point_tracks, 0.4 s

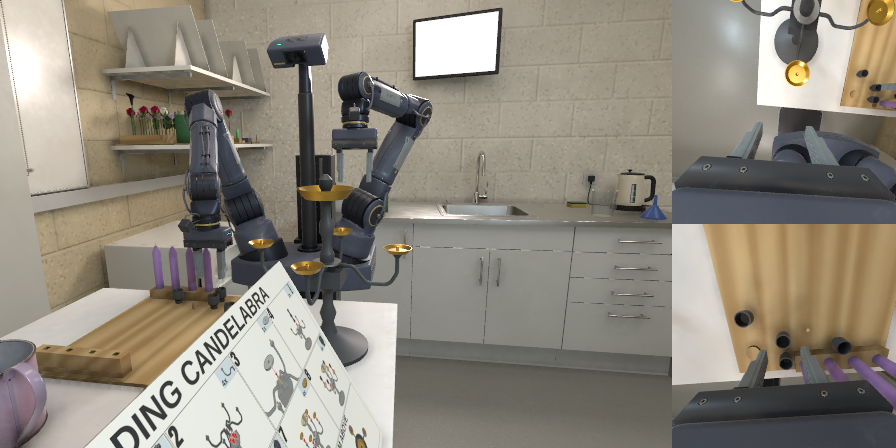R -323 128 1016, 1 98 20, -99 -2 16, 47. L 48 -118 1001, -1 100 8, -99 -2 16, 60. Base. Camera 1330, -1 -98 -20
0: (206.3, 227.0, 0.991)
1: (222.1, 273.0, 1.010)
2: (197.9, 271.9, 1.021)
10: (354.1, 128.8, 0.991)
11: (338.2, 176.8, 1.007)
12: (369.4, 176.8, 0.994)
base: (0.000, 0.000, 0.000)

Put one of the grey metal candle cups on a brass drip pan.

0: (206.8, 230.7, 0.994)
1: (222.4, 276.5, 1.013)
2: (198.3, 275.4, 1.023)
10: (354.1, 128.8, 0.991)
11: (338.1, 176.8, 1.007)
12: (369.4, 176.8, 0.995)
